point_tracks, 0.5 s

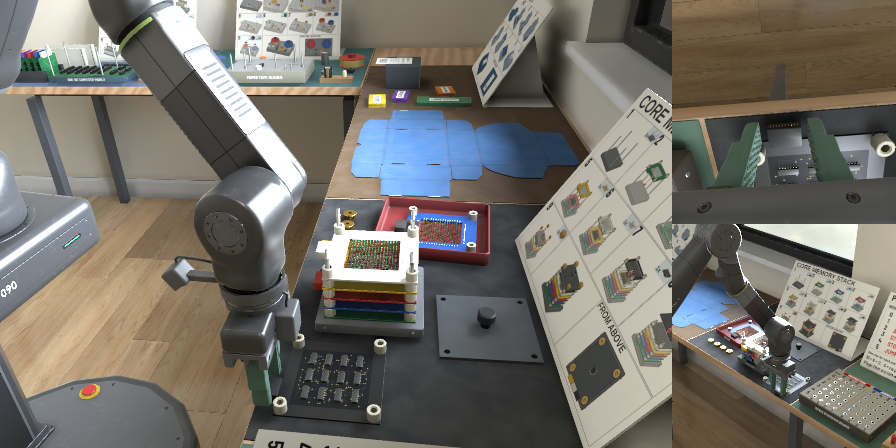R -82 185 638, 4 86 50, 14 -50 85, 38. Base. Camera 1241, -4 -86 -50
0: (254.2, 298.7, 0.578)
1: (259.6, 397.7, 0.614)
2: (271.6, 361.1, 0.663)
base: (0.000, 0.000, 0.000)

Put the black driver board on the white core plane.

0: (255.3, 304.2, 0.582)
1: (264.7, 389.5, 0.634)
2: (269.0, 376.9, 0.651)
